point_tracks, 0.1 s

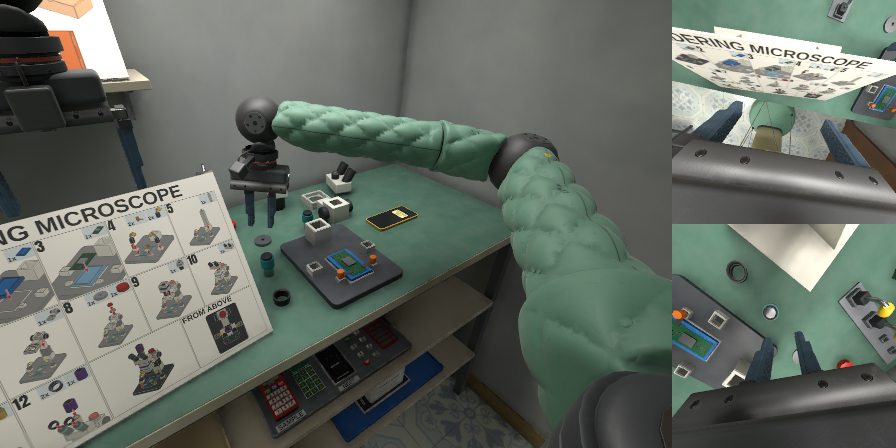R -161 -8 695, -9 90 43, -100 -9 -2, 31. L -293 -39 368, -1 85 52, 82 -29 49, 110. Base. Camera 1296, 0 -85 -52
0: (259.4, 164.9, 0.644)
1: (271.8, 220.4, 0.695)
2: (248.3, 218.4, 0.694)
10: (26.4, 73.3, 0.306)
11: (141.7, 176.2, 0.400)
12: (2.5, 203.6, 0.336)
base: (0.000, 0.000, 0.000)

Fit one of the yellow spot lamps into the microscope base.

0: (223.2, 170.3, 0.631)
1: (242.3, 223.9, 0.691)
2: (217.4, 225.7, 0.680)
10: (29.2, 79.4, 0.308)
11: (143.2, 180.3, 0.402)
12: (5.1, 208.4, 0.338)
